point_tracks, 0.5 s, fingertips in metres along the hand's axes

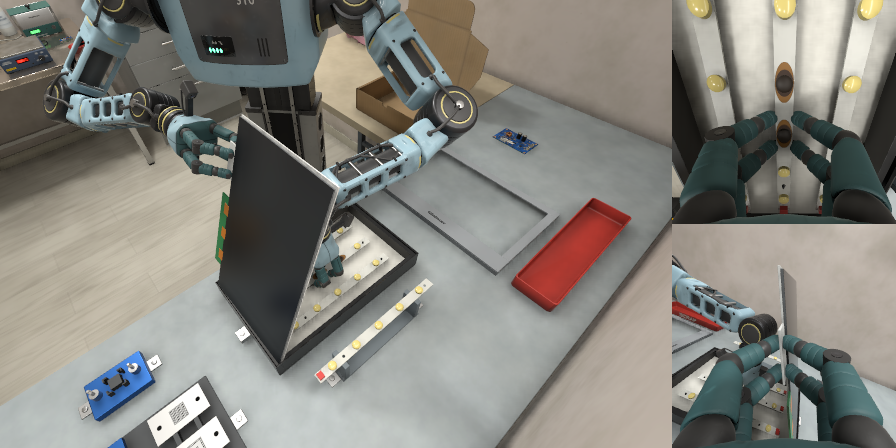R -176 -103 576, 76 53 -39, -61 35 -72, 0, tips 18 -8 130, 19 4 129, -19 7 130, -19 -6 130. L -34 104 739, 3 64 77, 64 57 -51, 13, tips 19 15 130, 19 -14 130, -19 -14 130, -19 15 130. Base. Camera 645, -3 -64 -76
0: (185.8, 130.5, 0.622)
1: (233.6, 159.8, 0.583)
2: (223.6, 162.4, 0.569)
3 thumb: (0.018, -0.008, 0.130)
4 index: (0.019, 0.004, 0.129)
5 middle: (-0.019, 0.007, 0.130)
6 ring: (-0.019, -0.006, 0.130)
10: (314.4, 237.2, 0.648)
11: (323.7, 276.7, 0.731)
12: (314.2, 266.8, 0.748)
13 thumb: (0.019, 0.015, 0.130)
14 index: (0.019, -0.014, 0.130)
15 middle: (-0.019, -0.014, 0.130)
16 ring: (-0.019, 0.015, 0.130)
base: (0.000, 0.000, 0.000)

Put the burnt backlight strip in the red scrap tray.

0: (185.8, 130.5, 0.622)
1: (233.6, 160.1, 0.583)
2: (223.6, 162.8, 0.568)
3 thumb: (0.019, 0.013, 0.117)
4 index: (0.019, -0.014, 0.120)
5 middle: (-0.019, -0.022, 0.111)
6 ring: (-0.019, 0.022, 0.110)
10: (321.3, 227.0, 0.642)
11: (322.0, 270.0, 0.722)
12: (316.1, 263.9, 0.732)
13 thumb: (0.019, 0.003, 0.126)
14 index: (0.019, 0.003, 0.123)
15 middle: (-0.019, 0.003, 0.123)
16 ring: (-0.019, -0.003, 0.122)
